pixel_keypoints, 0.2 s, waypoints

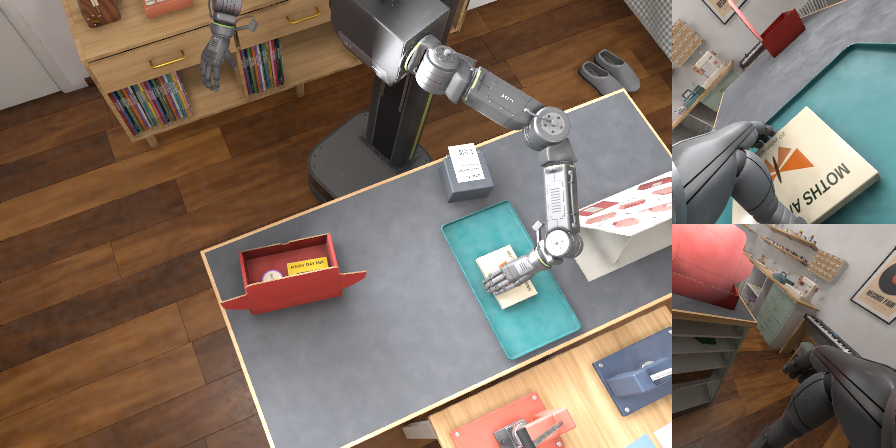R -309 -405 1522, 6 55 83, -50 74 -46, 79, tips 12 -7 104, 18 84 106, 4 85 106, -10 86 102, -23 85 87. L 461 139 1496, -2 36 93, 91 -37 17, 81, tips 13 25 94, 18 -103 95, 3 -104 96, -11 -104 94, -24 -100 76. Base. Camera 1440, 3 -36 -93

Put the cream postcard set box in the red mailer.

R378227500400264501377298499i500501500m499501500r500500500l500500500 L682555500t500492506i500512508m500512508r500513508l501511509 B500500500
